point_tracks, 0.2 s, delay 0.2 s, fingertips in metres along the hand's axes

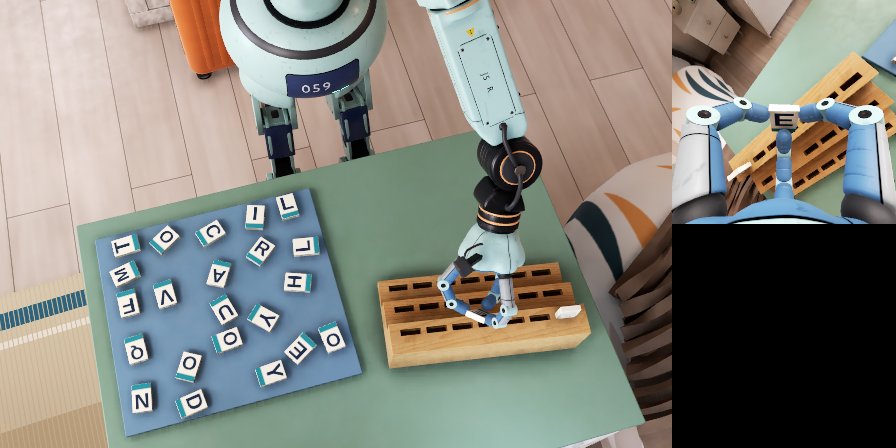R 219 137 1168, -8 91 42, -37 -41 83, 29, tips 0 -26 133, 22 13 133, -14 8 129. Base. Camera 1291, 0 -41 -91
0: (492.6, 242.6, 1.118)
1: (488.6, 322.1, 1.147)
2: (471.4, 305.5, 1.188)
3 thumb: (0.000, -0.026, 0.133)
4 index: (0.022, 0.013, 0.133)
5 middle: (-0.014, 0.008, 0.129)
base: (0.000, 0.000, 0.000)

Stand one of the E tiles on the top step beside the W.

0: (537.0, 232.4, 1.143)
1: (549.5, 308.3, 1.170)
2: (529.3, 303.7, 1.193)
3 thumb: (0.000, -0.022, 0.130)
4 index: (0.018, 0.008, 0.130)
5 middle: (-0.015, 0.008, 0.129)
